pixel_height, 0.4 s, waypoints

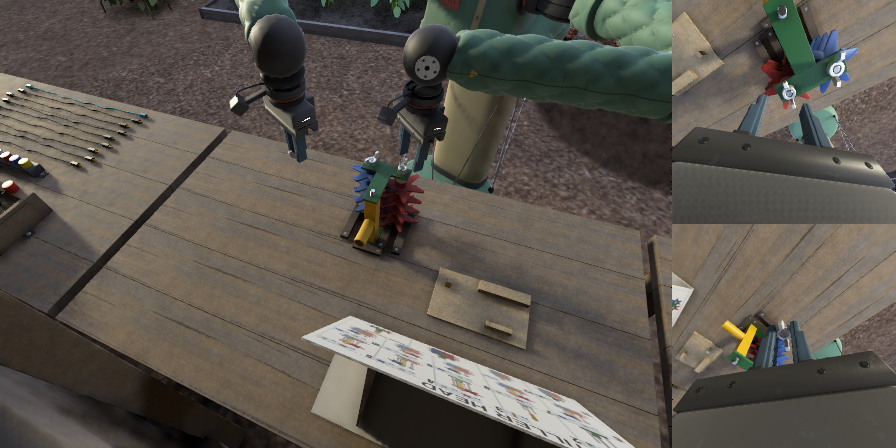R -104 461 547, 0 100 0, -59 0 81, 19. L 125 491 551, -4 100 -1, -41 -1 91, 47. Camera 698, -5 79 61, 100 6 0

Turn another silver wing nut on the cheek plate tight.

R341162232500500500481 L447151221491500521500
